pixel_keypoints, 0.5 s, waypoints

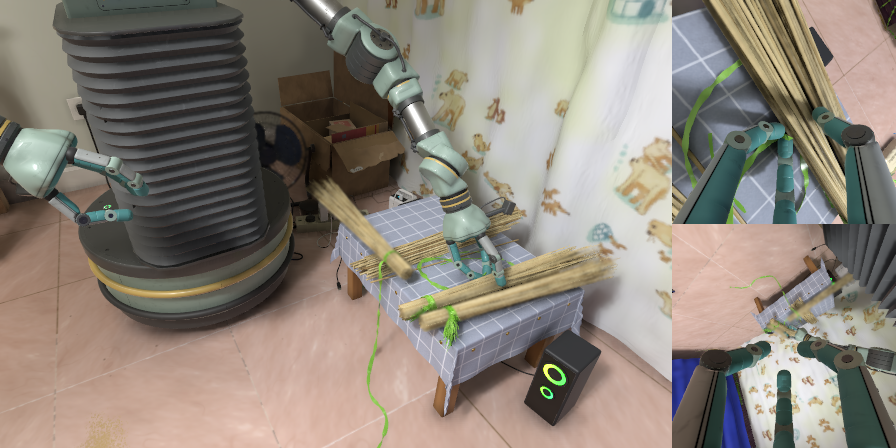R -299 -40 615, 74 39 55, 36 -92 16, 36, tips 0 -26 147, 22 13 147, -22 13 147. L 305 103 869, 39 91 15, 31 2 -95, 27, tips 0 46 153, 8 -3 146, -9 -3 146. Camera 834, -2 -83 -56

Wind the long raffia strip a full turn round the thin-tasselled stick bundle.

R204400500286486499305430501t500500500i500500500m500500500 L624495504649575515640572496t500483502i488502494m517503491
